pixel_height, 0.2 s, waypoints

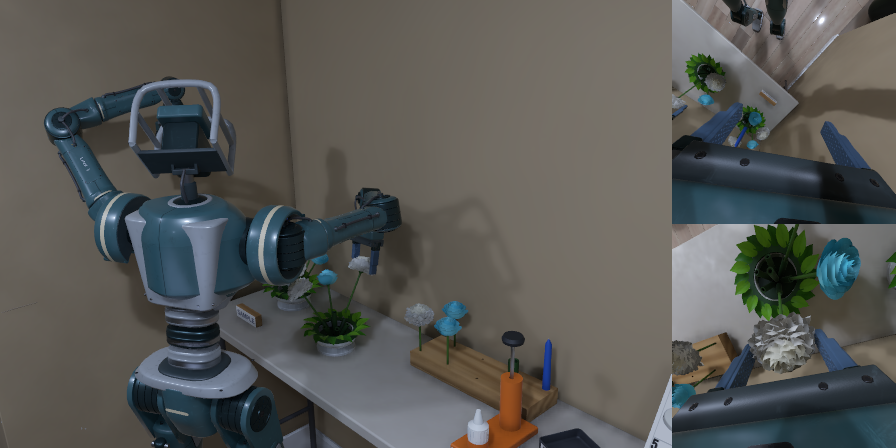R 42 814 1919, -13 98 -17, -55 7 83, 81. L -462 462 1904, 0 100 0, -92 0 39, 110. Base. Camera 1037, -2 33 94, 100 5 0

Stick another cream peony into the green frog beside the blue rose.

R363270211501500500498 L180162574 B500500500
